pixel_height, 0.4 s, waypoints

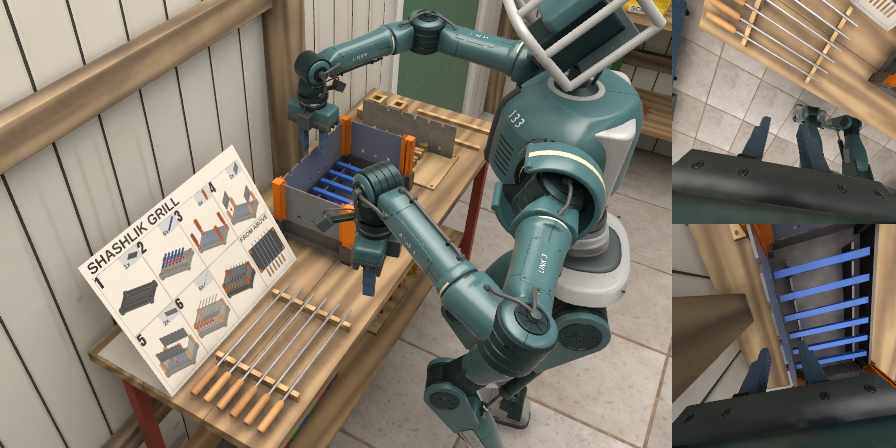R -48 883 1259, 0 100 0, 86 0 -51, 38. L 66 818 775, 0 100 0, 26 0 97, 37. Base. Camera 1041, 0 67 75, 100 0 0

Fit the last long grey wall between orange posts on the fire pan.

R340120195500538500500 L371278222
